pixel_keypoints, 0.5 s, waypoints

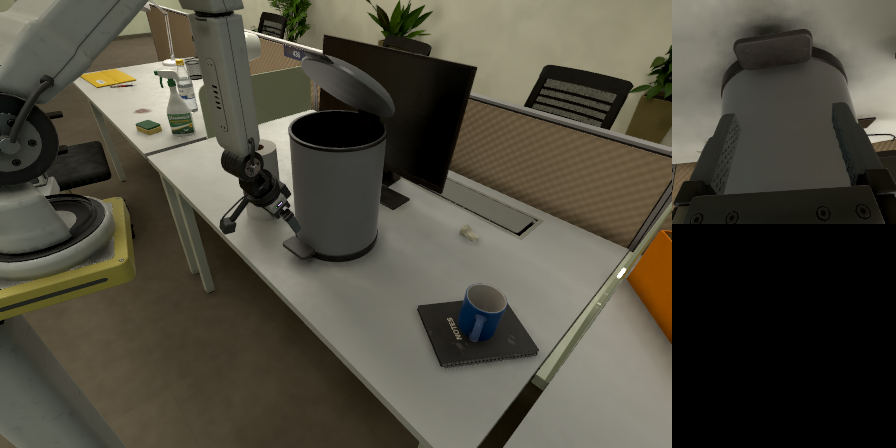R -114 -11 796, 27 51 82, -72 -46 53, 68. Camera 606, 1 -80 -60

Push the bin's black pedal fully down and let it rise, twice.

R423441498
